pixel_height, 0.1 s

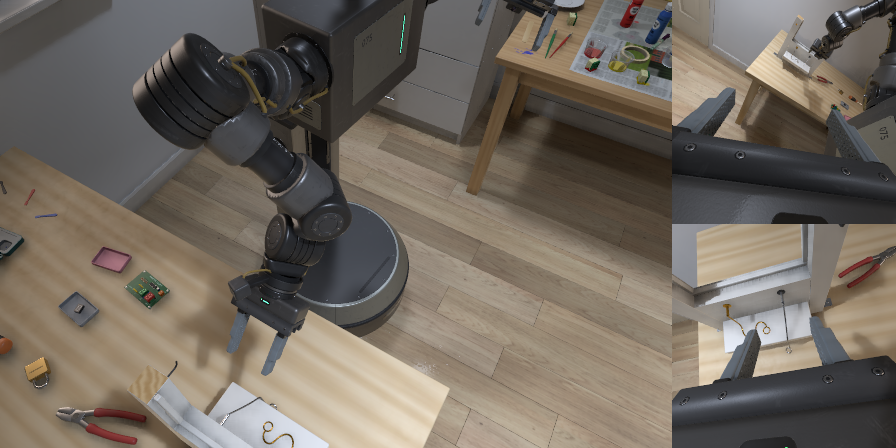R -141 749 294, -37 71 -60, -85 0 53, 60. L 331 518 850, -40 39 -83, -91 -26 31, 110. Camera 974, 0 80 60, 100 0 0

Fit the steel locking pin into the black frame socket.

R251352227500500500500 L508029457
